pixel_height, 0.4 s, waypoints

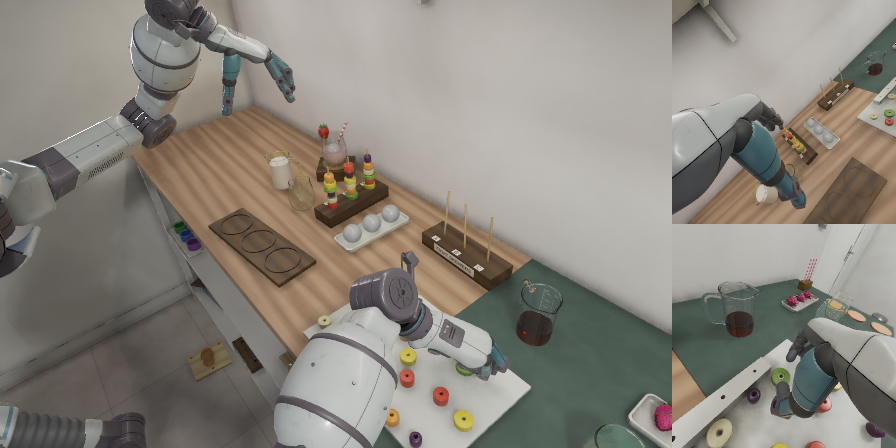R 162 721 501, 15 96 25, 86 0 -51, 25, tips 24 27 133, 25 90 135, 9 54 91. L -213 358 956, 0 100 0, -95 0 -32, 119, tips 21 14 152, 30 -130 154, 6 -130 154. Base. Camera 756, -7 60 80, 99 11 0

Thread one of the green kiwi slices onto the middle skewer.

R458360056500500501500t500500500i500500500m500500501 L257100398 B500500500
